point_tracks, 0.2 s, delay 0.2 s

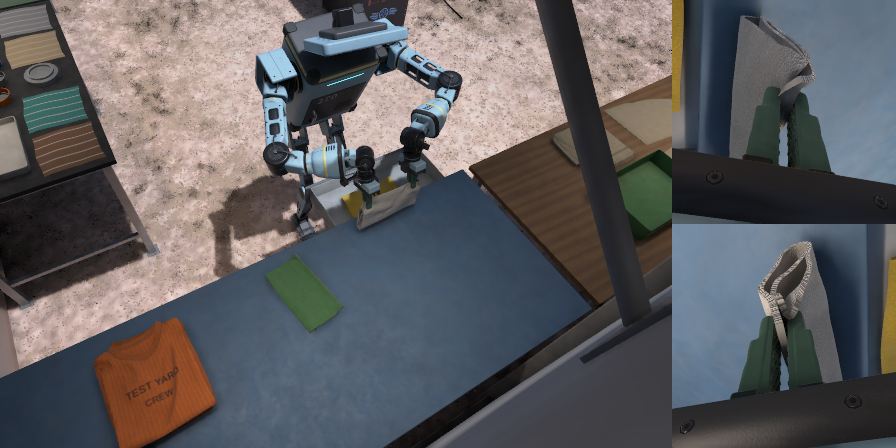R 121 -74 1709, 10 75 65, -50 -53 68, 7. L 301 -158 1777, 10 76 65, 51 52 -69, 8. Base. Camera 2323, 6 -56 -83
0: (365.0, 178.0, 1.631)
1: (368.7, 205.5, 1.700)
2: (364.7, 201.9, 1.718)
10: (411.2, 157.3, 1.699)
11: (413.1, 184.7, 1.767)
12: (408.8, 181.5, 1.786)
base: (0.000, 0.000, 0.000)

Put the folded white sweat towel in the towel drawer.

0: (363.0, 163.1, 1.657)
1: (367.1, 191.1, 1.723)
2: (363.5, 188.1, 1.741)
10: (408.7, 143.7, 1.724)
11: (410.9, 171.4, 1.790)
12: (407.2, 168.8, 1.808)
